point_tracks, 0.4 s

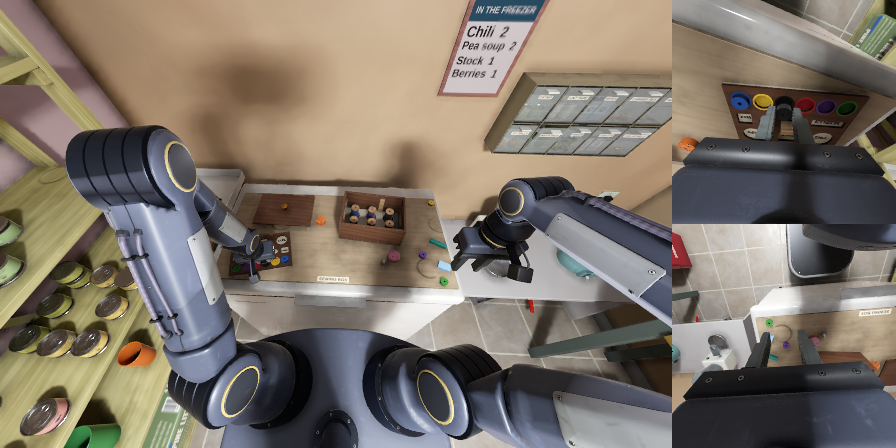R 302 96 520, 0 60 80, -100 -3 2, 38. L -248 121 766, -5 37 93, -98 15 -11, 24. Base. Head 2 53. Camera 737, 0 -60 -80
0: (494.5, 235.9, 0.424)
1: (477.8, 264.9, 0.519)
2: (452.3, 264.0, 0.521)
10: (252.0, 249.2, 0.654)
11: (255.9, 259.5, 0.763)
12: (269.0, 257.4, 0.768)
base: (0.000, 0.000, 0.000)
head: (0.036, 0.926)

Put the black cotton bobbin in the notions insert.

0: (494.6, 236.0, 0.424)
1: (477.8, 265.0, 0.519)
2: (452.4, 264.1, 0.521)
10: (252.5, 250.0, 0.657)
11: (256.8, 260.1, 0.766)
12: (268.8, 258.2, 0.771)
